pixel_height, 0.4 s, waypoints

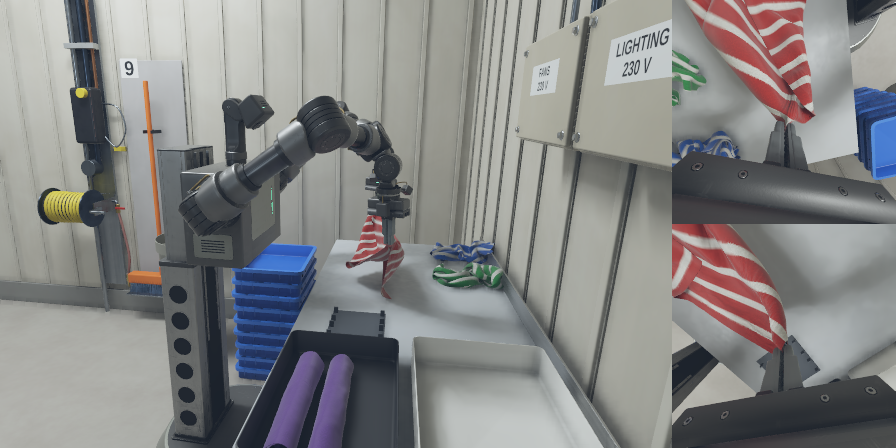R 156 350 1173, 5 100 -1, 83 -5 -55, 3. L 170 350 1564, 0 100 0, -79 0 62, 3. Base. Camera 558, 0 25 97, 100 -1 0

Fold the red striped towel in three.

R370250172501500503502 L366217173500500501499
